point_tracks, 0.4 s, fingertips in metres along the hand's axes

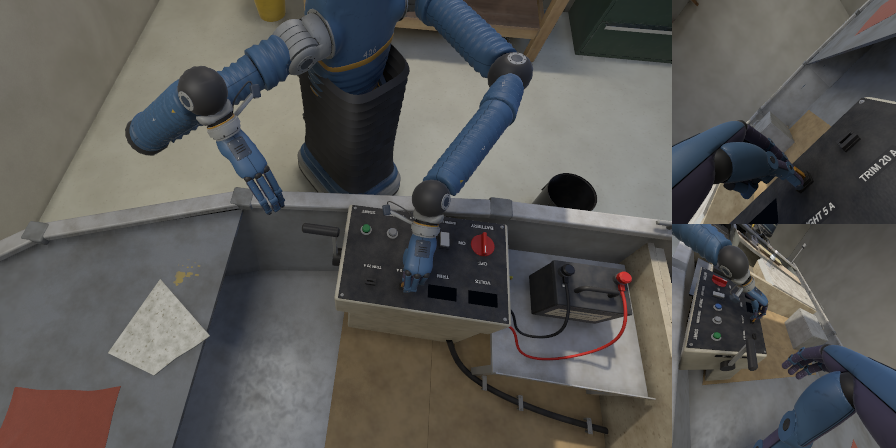R -170 -93 822, 2 41 91, 59 73 -34, 116, tips 15 -27 139, 23 111 142, 6 111 142, -11 112 137. L 182 151 927, -3 66 75, 17 -74 65, 0, tips 16 -35 144, 15 -55 143, 6 -37 76, -9 -36 57. Camera 1022, -2 -41 -91
0: (248.5, 151.6, 0.713)
1: (246.1, 162.5, 0.846)
2: (276.9, 203.7, 0.799)
3 thumb: (0.015, -0.027, 0.139)
4 index: (0.023, 0.111, 0.142)
5 middle: (0.006, 0.111, 0.142)
6 ring: (-0.011, 0.112, 0.137)
10: (414.6, 253.9, 0.836)
11: (405.6, 278.0, 0.933)
12: (405.3, 284.5, 0.920)
13 thumb: (0.016, -0.035, 0.144)
14 index: (0.015, -0.055, 0.143)
15 middle: (0.006, -0.037, 0.076)
16 ring: (-0.009, -0.036, 0.057)

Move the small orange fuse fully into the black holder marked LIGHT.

0: (248.5, 151.9, 0.713)
1: (246.1, 162.8, 0.846)
2: (276.8, 204.0, 0.799)
10: (415.9, 251.4, 0.819)
11: (406.6, 276.3, 0.916)
12: (406.3, 282.9, 0.903)
13 thumb: (0.016, -0.031, 0.144)
14 index: (0.015, -0.058, 0.142)
15 middle: (0.006, -0.037, 0.075)
